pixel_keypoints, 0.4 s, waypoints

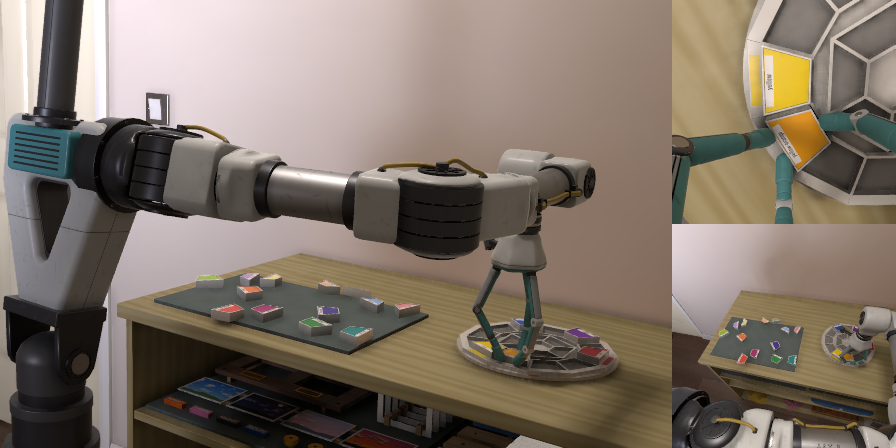R 281 210 1389, -4 98 19, 100 5 -6, 35, tips 0 -15 199, 36 20 200, -13 7 200. Base. Camera 494, 4 -98 -19

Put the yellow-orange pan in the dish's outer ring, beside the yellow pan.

R678586500653692500693695500t500496499i508504500m496502499 B500500500
